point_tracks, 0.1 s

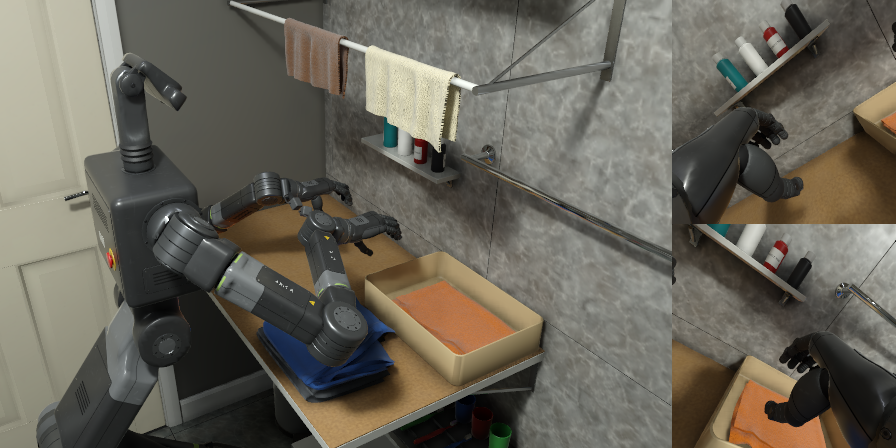R 109 44 1622, 44 56 70, 72 -69 10, 56, tips 15 11 124, 21 82 126, 4 82 125, -13 83 121, -28 85 109. L 7 -38 1782, 51 61 60, -71 69 -10, 56, tips 15 -11 124, 21 -83 125, 4 -83 125, -12 -83 122, -28 -85 110. Base. Camera 1806, -1 -89 -46
0: (358.7, 213.5, 1.538)
1: (367.7, 251.3, 1.619)
2: (389.4, 230.3, 1.626)
3: (0.015, 0.011, 0.124)
4: (0.021, 0.082, 0.126)
5: (0.004, 0.082, 0.125)
6: (-0.013, 0.083, 0.121)
7: (-0.028, 0.085, 0.109)
10: (314.3, 180.8, 1.710)
11: (327.6, 218.9, 1.778)
12: (347.4, 199.7, 1.785)
13: (0.015, -0.011, 0.124)
14: (0.021, -0.083, 0.125)
15: (0.004, -0.083, 0.125)
16: (-0.012, -0.083, 0.122)
17: (-0.028, -0.085, 0.110)
base: (0.000, 0.000, 0.000)

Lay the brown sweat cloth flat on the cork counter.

0: (358.7, 213.5, 1.538)
1: (367.8, 251.3, 1.619)
2: (389.3, 230.3, 1.626)
3: (0.015, 0.012, 0.124)
6: (-0.012, 0.083, 0.121)
10: (314.3, 180.7, 1.710)
11: (327.1, 219.4, 1.778)
12: (347.9, 199.2, 1.786)
13: (0.015, 0.003, 0.125)
14: (0.018, -0.097, 0.126)
15: (0.005, -0.052, 0.103)
16: (-0.012, -0.055, 0.106)
17: (-0.025, -0.065, 0.106)
